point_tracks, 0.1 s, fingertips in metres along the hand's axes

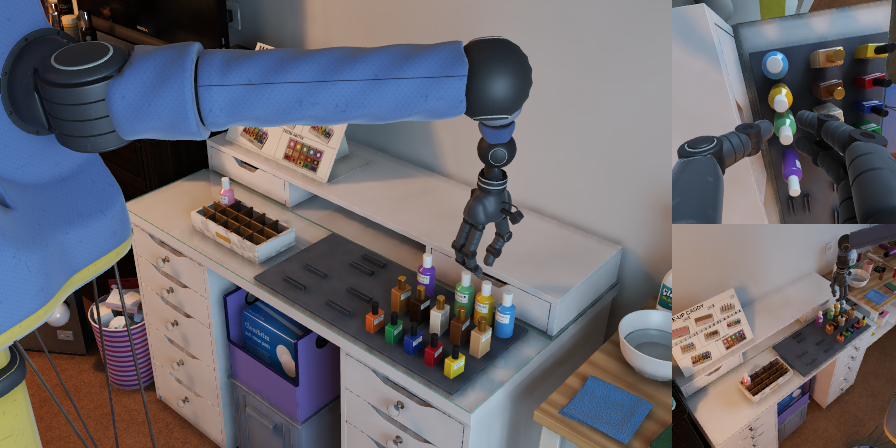R 312 79 1746, -3 86 50, -82 26 -50, 24, tips 0 -24 177, 15 23 178, -15 23 178. Base. Camera 1136, -1 -86 -51
0: (487.0, 211.0, 1.686)
1: (487.8, 256.8, 1.757)
2: (472.7, 262.7, 1.735)
3 thumb: (0.000, -0.024, 0.177)
4 index: (0.015, 0.023, 0.178)
5 middle: (-0.015, 0.023, 0.178)
base: (0.000, 0.000, 0.000)

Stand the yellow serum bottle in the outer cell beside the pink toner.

0: (494.9, 215.5, 1.678)
1: (495.7, 261.3, 1.750)
2: (480.4, 267.3, 1.728)
3 thumb: (0.000, -0.024, 0.176)
